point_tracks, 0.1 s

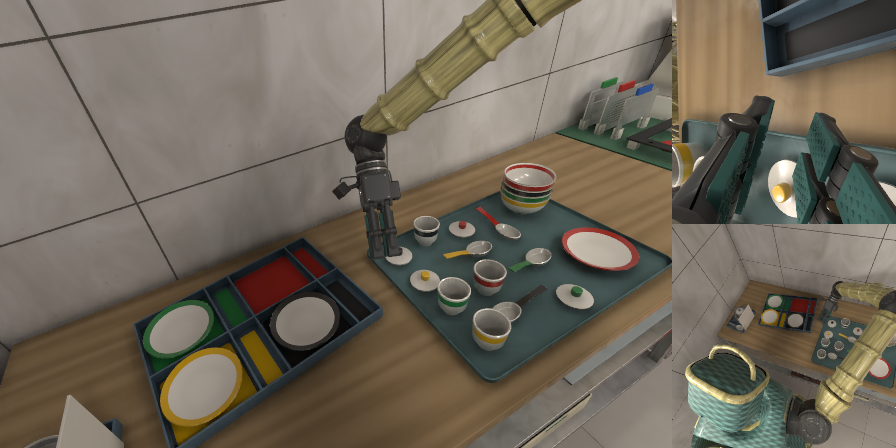R 95 49 702, 15 99 -7, -2 7 100, 26. Base. Camera 559, -11 -80 -59
0: (373.1, 188.5, 0.709)
1: (384.2, 247.3, 0.678)
2: (380.6, 247.3, 0.725)
base: (0.000, 0.000, 0.000)

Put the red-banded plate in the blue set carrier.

0: (394.4, 182.6, 0.710)
1: (412.9, 239.9, 0.682)
2: (405.3, 240.4, 0.728)
base: (0.000, 0.000, -0.001)
